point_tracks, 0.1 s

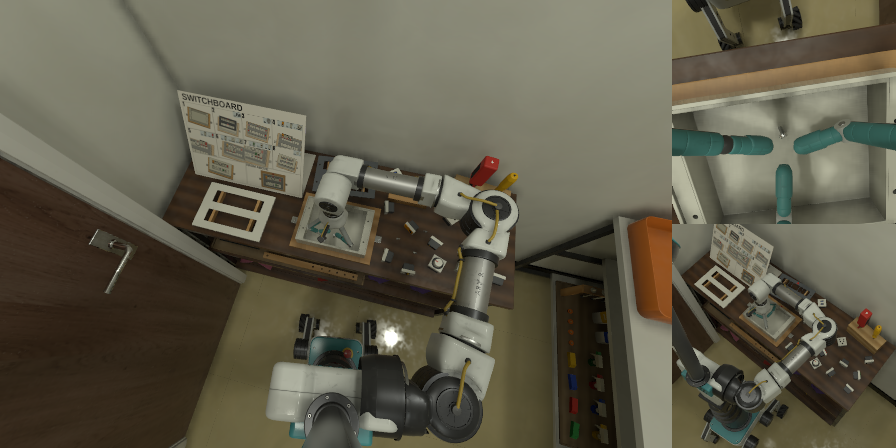R -7 31 973, 0 36 93, -61 -74 29, 21, tips 0 -17 167, 14 8 167, -15 9 168. Base. Camera 953, 0 -36 -93
0: (332.5, 219.1, 0.861)
1: (336.6, 236.8, 0.967)
2: (329.3, 227.6, 0.979)
3: (0.000, -0.017, 0.167)
4: (0.014, 0.008, 0.167)
5: (-0.015, 0.009, 0.168)
base: (0.000, 0.000, 0.000)

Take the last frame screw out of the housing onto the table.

0: (332.5, 220.2, 0.869)
1: (336.7, 237.6, 0.975)
2: (329.2, 228.7, 0.987)
5: (-0.014, 0.008, 0.168)
